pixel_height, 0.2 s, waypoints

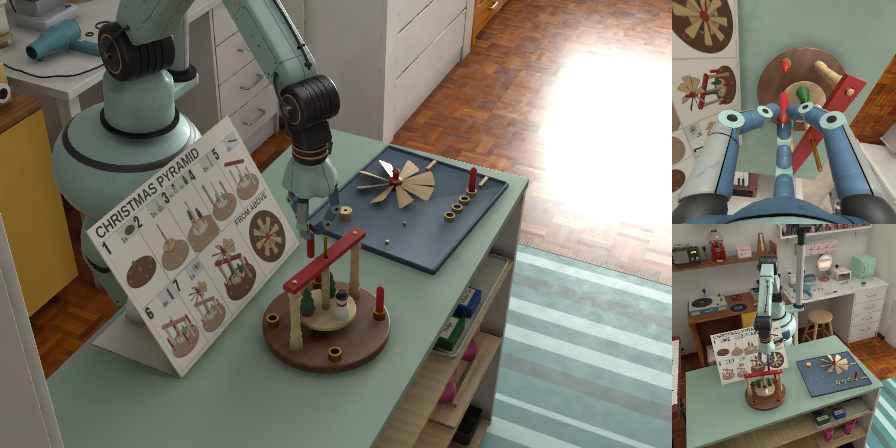R -45 932 1268, -1 100 2, 69 2 -73, 9, tips 0 -13 146, 10 6 146, -10 6 146. Base. Camera 1114, 0 59 81, 100 0 0

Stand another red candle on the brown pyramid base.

R288249164499494500491t500510495i488492493m512493493 B500500500
